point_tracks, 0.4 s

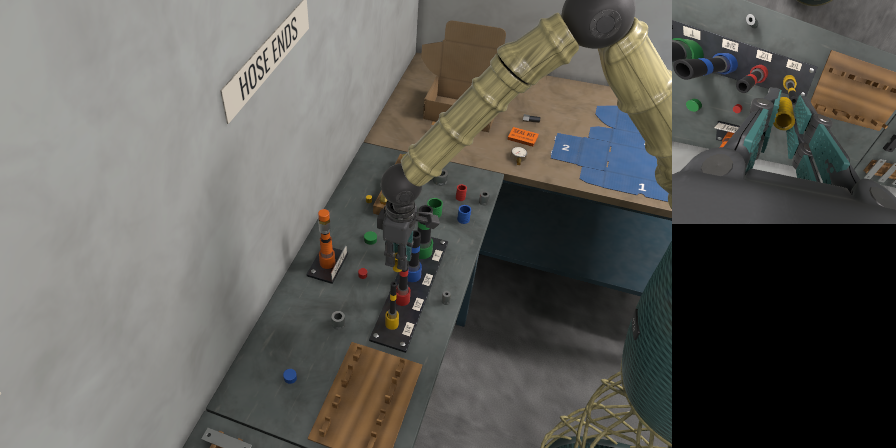R 147 78 1484, 4 70 72, -39 67 -63, 20. Base. Camera 1388, -4 -69 -72
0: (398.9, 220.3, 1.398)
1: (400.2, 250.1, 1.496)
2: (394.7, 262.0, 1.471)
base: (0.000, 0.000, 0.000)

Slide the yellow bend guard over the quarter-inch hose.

0: (393.7, 225.9, 1.387)
1: (393.7, 258.6, 1.480)
2: (390.9, 264.7, 1.467)
